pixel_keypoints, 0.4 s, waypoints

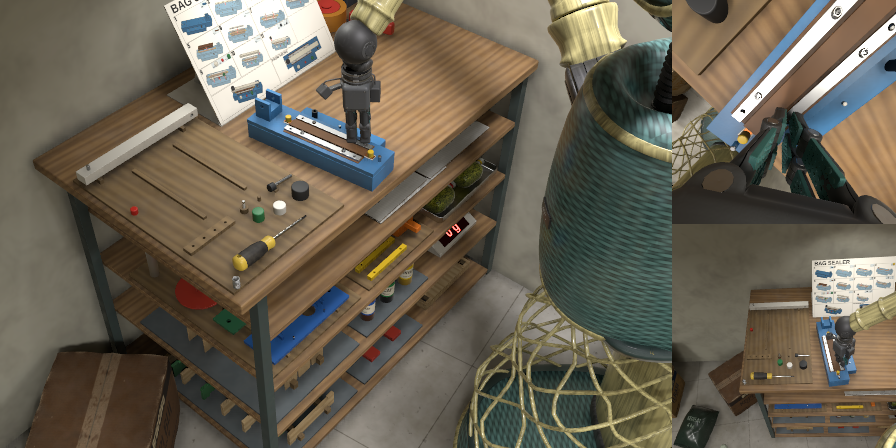R 50 -199 1906, 4 72 69, 9 -69 71, 7. Base. Camera 1276, 0 -71 -70

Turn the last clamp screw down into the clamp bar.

R520297500519369501524362497 B500500500
